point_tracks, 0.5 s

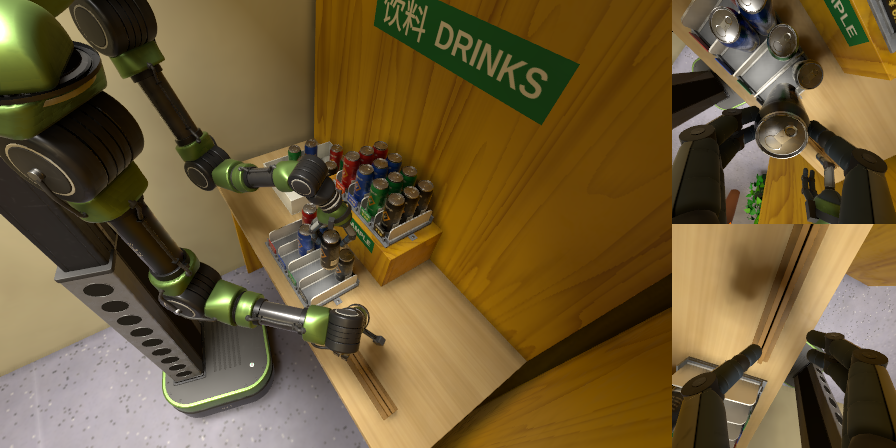R 36 317 886, -7 64 76, -48 65 -59, 49, tips 0 -33 145, 12 32 146, -12 33 146. L -13 46 920, -8 63 77, 97 22 -9, 49, tips 0 32 144, 12 -34 146, -12 -33 146. Base. Camera 1010, 6 -64 -77
0: (352.9, 321.5, 0.795)
1: (353.7, 329.0, 0.907)
2: (342.2, 350.9, 0.866)
3: (0.000, -0.033, 0.145)
4: (0.012, 0.032, 0.146)
5: (-0.012, 0.033, 0.146)
10: (333.7, 211.3, 0.827)
11: (342.3, 242.1, 0.917)
12: (318.7, 236.6, 0.923)
13: (0.000, 0.032, 0.144)
14: (0.012, -0.034, 0.146)
15: (-0.012, -0.033, 0.146)
base: (0.000, 0.000, 0.000)

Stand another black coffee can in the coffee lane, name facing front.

0: (352.8, 321.4, 0.795)
1: (353.7, 328.8, 0.907)
2: (342.1, 350.9, 0.866)
3: (0.000, -0.034, 0.145)
4: (0.012, 0.033, 0.146)
10: (331.5, 235.3, 0.903)
11: (337.6, 261.3, 0.993)
12: (320.4, 257.3, 0.998)
13: (0.000, 0.013, 0.139)
14: (0.012, -0.016, 0.142)
15: (-0.012, -0.016, 0.142)
